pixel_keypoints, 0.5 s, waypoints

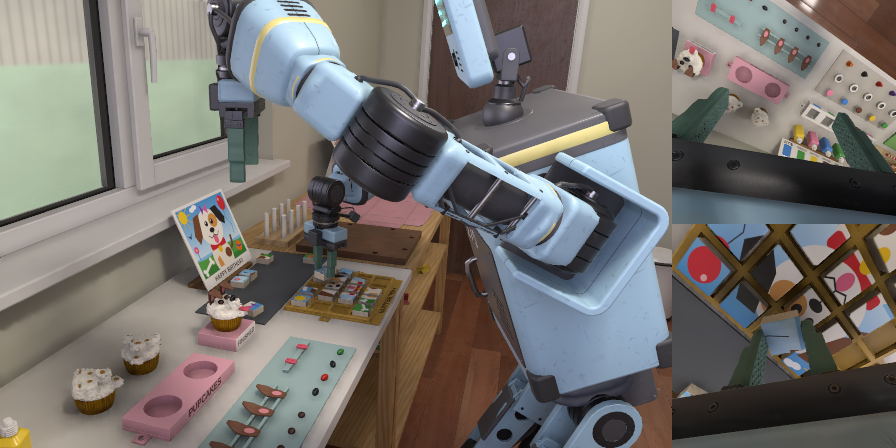R -29 118 1470, -3 95 30, 70 24 -68, 36. L -131 -86 829, -2 95 30, -1 30 -95, 110. Base. Camera 605, 2 -95 -30

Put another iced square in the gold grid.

R528493542517555533534559550 L407282500
